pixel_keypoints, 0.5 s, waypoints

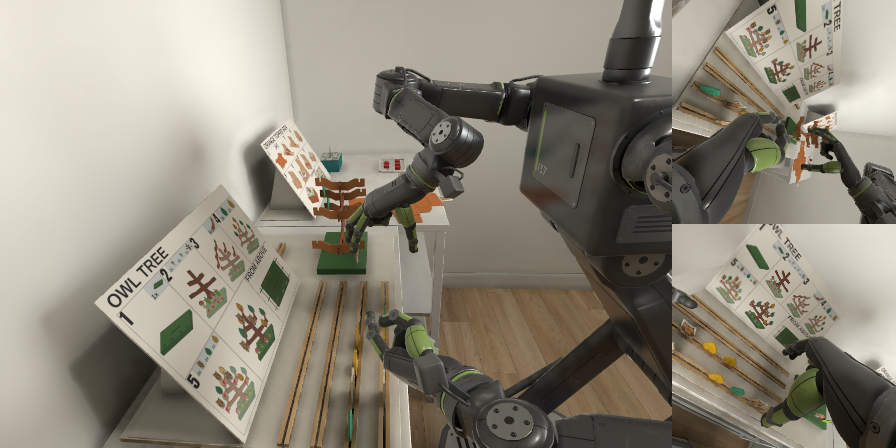R 88 40 705, 2 83 55, -100 -3 9, 95, tips 15 -7 124, 24 102 125, 6 103 125, -10 40 66, -22 39 60. L 104 116 536, 15 -63 76, 71 -47 -53, 0, tips 33 -78 95, 29 -110 121, 5 -40 64, -10 -37 58, -22 -37 55. Base. Camera 554, -7 -89 -44

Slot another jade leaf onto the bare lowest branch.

R549511549564589547528586541t500524500i500474501m500476500r500499499l501499499 L573744500t500499500i500500501m500500500r500500501l500500500 B500500500
